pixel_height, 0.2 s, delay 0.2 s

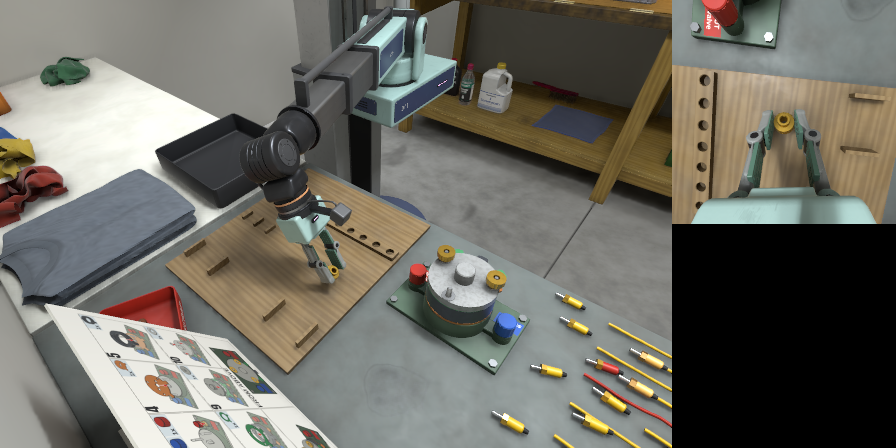R -42 535 465, 36 91 -23, -54 0 -84, 26. Camera 581, -4 68 74, 100 6 0

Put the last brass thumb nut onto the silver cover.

R323264046526500540496
